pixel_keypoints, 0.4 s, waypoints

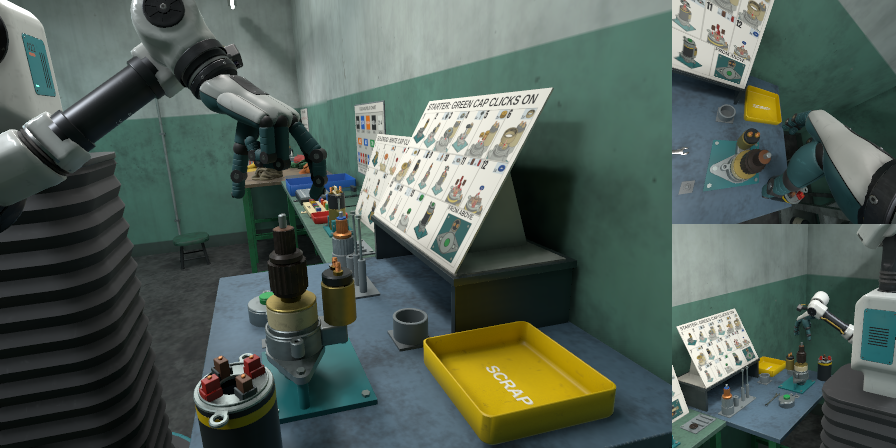R -74 -45 514, 7 96 25, 96 0 -29, 92, tips 15 -6 124, 24 100 125, 6 101 126, -10 40 66, -21 39 60. Base. Camera 361, -7 -96 -25

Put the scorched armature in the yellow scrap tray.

R431293506400444509484442501t500500500m500500500r500500500l500499499 B500500500
